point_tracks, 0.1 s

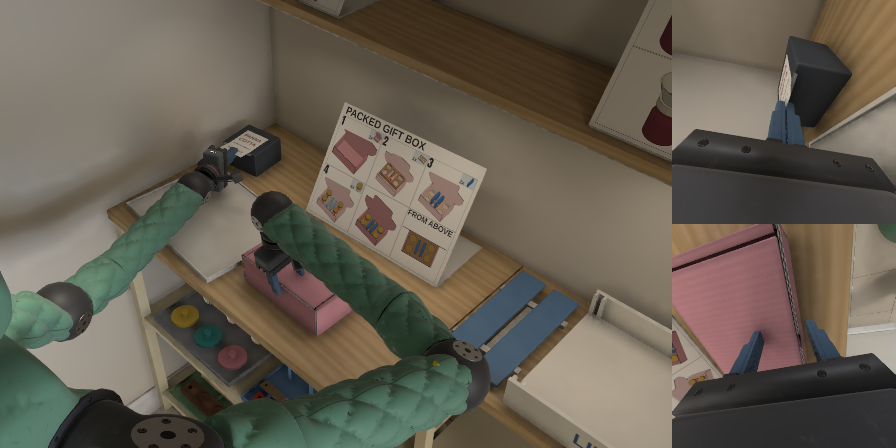R -105 121 1612, 10 69 72, -70 56 -44, 60. L -279 -194 1996, 36 -52 77, -7 81 58, 0. Base. Camera 1225, 0 -76 -65
0: (278.8, 241.7, 1.525)
1: (300.4, 267.6, 1.629)
2: (273.7, 289.3, 1.594)
10: (210.1, 172.2, 1.903)
11: (232.0, 154.9, 2.002)
12: (231.9, 148.3, 1.990)
base: (0.000, 0.000, 0.000)

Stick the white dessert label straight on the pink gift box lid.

0: (279.7, 243.6, 1.530)
1: (300.6, 269.9, 1.634)
2: (273.9, 291.2, 1.598)
10: (209.6, 172.2, 1.903)
11: (231.5, 154.8, 2.002)
12: (231.4, 148.4, 1.990)
